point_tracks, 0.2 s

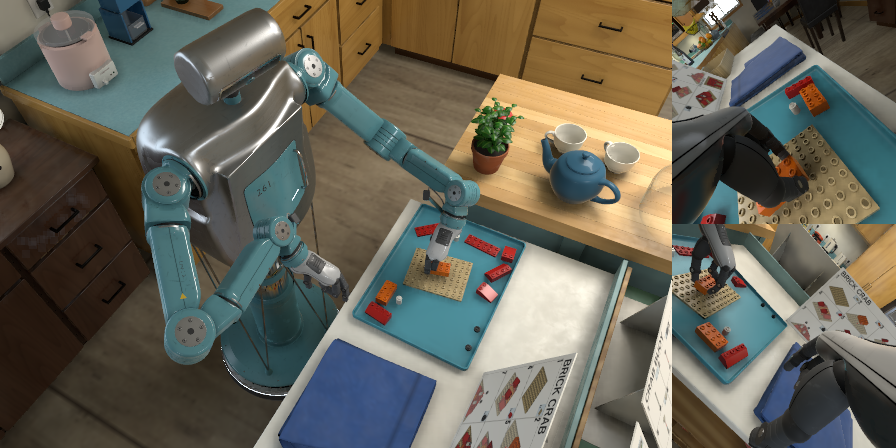R -22 159 1345, 6 62 78, 91 29 -30, 54, tips 15 0 124, 16 95 125, 6 43 74. L 252 109 1519, -6 58 81, 36 -75 56, 14, tips 19 -26 124, 15 -66 125, 7 -45 63. Base. Camera 2130, -6 -62 -78
0: (321.9, 261.1, 1.251)
1: (311.8, 284.9, 1.356)
2: (340.1, 295.2, 1.333)
3: (0.015, 0.000, 0.124)
4: (0.016, 0.095, 0.125)
5: (0.006, 0.043, 0.074)
10: (438.4, 238.8, 1.421)
11: (430.8, 258.7, 1.528)
12: (427.4, 268.8, 1.509)
13: (0.019, -0.026, 0.124)
14: (0.015, -0.066, 0.125)
15: (0.007, -0.045, 0.063)
base: (0.000, 0.000, 0.000)

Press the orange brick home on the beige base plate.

0: (321.9, 261.2, 1.251)
1: (311.7, 284.9, 1.356)
2: (340.2, 295.3, 1.333)
3: (0.015, -0.001, 0.124)
10: (438.6, 238.8, 1.422)
11: (430.4, 260.9, 1.525)
12: (428.9, 266.9, 1.514)
13: (0.019, -0.043, 0.119)
14: (0.017, -0.051, 0.120)
